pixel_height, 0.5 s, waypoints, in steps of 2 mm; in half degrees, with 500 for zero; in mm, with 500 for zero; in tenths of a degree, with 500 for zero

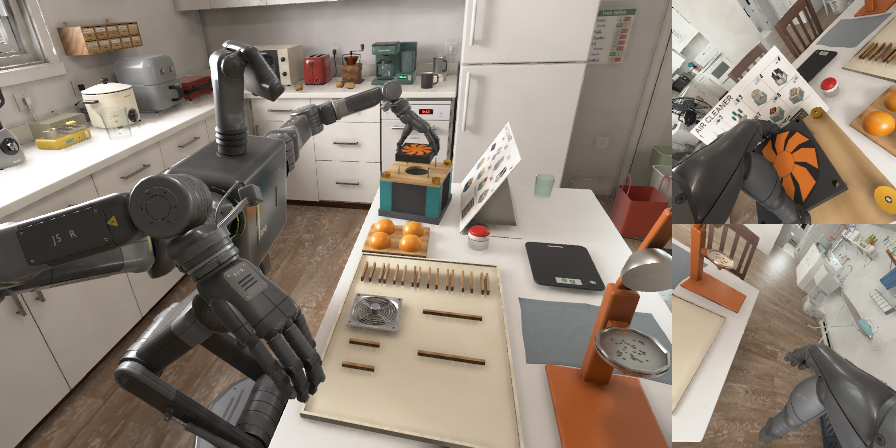R -95 384 372, 0 100 0, 85 0 -53, 96, tips 15 -12 123, 21 106 124, 4 106 125, -13 107 122, -28 104 102. L 258 480 1403, -1 100 -1, -90 0 43, 96, tips 15 19 120, 21 -113 120, 4 -111 124, -12 -111 119, -28 -103 103. Base. Camera 1452, -3 47 88, 100 6 0

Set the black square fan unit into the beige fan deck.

R275357534 L416150486500500500500t497487503i499514505m501511502r500507502l500499500 B500500500
